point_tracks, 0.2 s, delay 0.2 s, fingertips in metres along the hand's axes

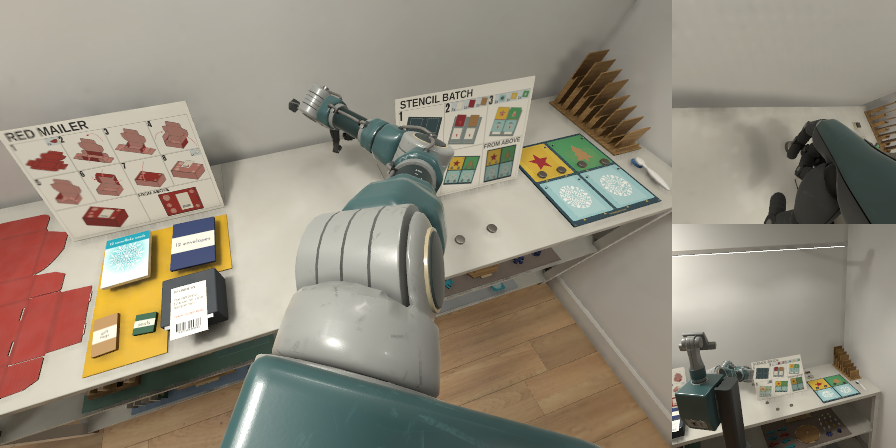R 30 -253 875, 17 63 76, 54 -71 46, 26, tips 16 18 107, 16 75 108, 7 44 74, -10 40 66, -21 39 60. Base. Head -77 57. Camera 673, 0 -55 -84
0: (338.2, 109.6, 0.784)
1: (340.5, 148.8, 0.865)
2: (348.0, 140.6, 0.886)
3 thumb: (0.016, 0.018, 0.107)
4 index: (0.016, 0.075, 0.108)
5 middle: (0.007, 0.044, 0.074)
6 ring: (-0.010, 0.040, 0.066)
7 little: (-0.021, 0.039, 0.060)
base: (0.000, 0.000, 0.000)
head: (-1.337, 0.990)

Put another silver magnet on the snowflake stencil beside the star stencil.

0: (358.9, 107.2, 0.821)
1: (359.3, 144.9, 0.902)
2: (366.1, 137.0, 0.923)
